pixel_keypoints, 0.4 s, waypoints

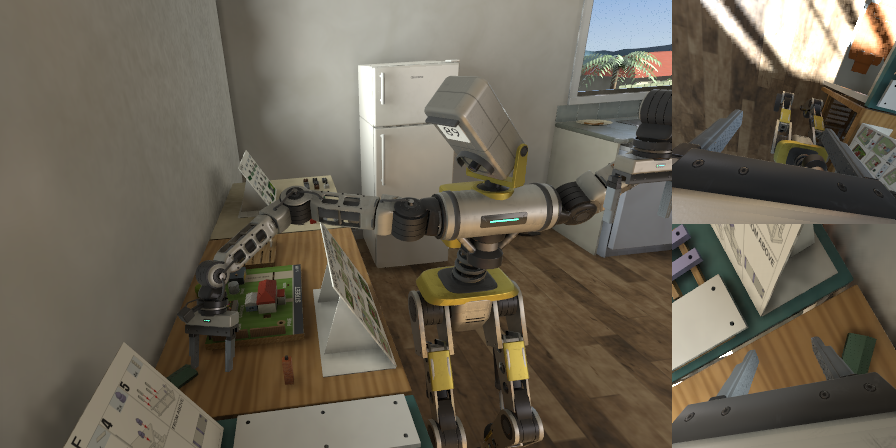R -288 324 937, -2 100 1, -98 -2 18, 74. L 610 -21 819, 5 92 39, -99 9 -8, 110. Base. Camera 1540, -5 -92 -39

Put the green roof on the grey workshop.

R376629502395708501357703502 L811395502767487502826478502 B501500463
